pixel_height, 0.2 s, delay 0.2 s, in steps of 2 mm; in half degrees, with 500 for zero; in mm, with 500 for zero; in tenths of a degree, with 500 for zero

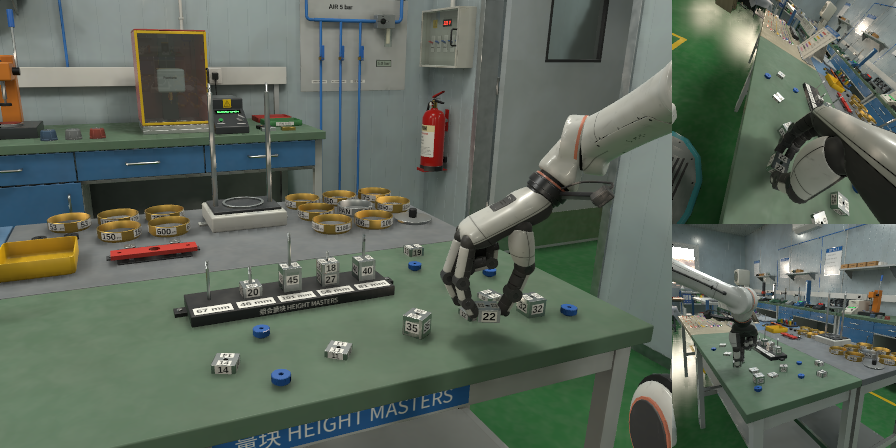R 247 384 830, 0 100 -1, -100 0 5, 29, tips 21 42 176, 34 92 178, 9 92 178, -14 58 83, -30 58 76. Base. Camera 1219, 0 29 96, 100 -1 0

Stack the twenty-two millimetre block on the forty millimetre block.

R457248456501530499485t502521494i498488497m500489496r499502496l500501497
